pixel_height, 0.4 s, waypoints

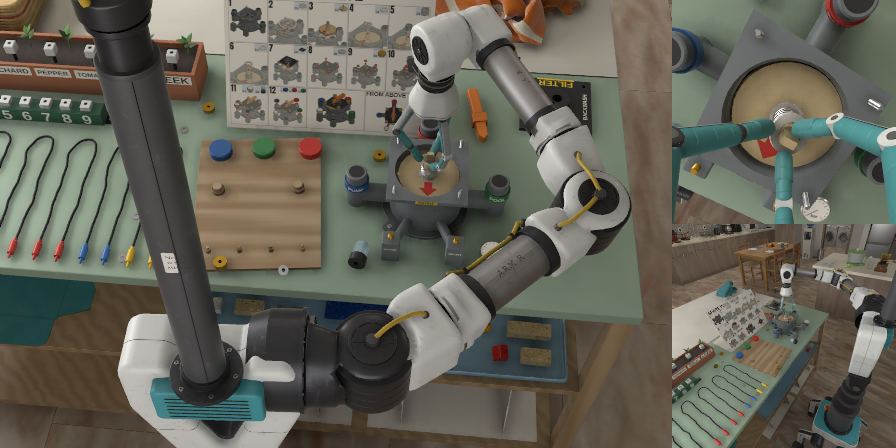R 141 1264 1030, 0 100 2, 99 0 -10, 19, tips 0 -15 198, 12 7 197, -17 10 199. Base. Camera 1411, -2 82 57, 100 2 0

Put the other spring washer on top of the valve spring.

R428157147499500500485t500510497i493496498m511493497 B500500500
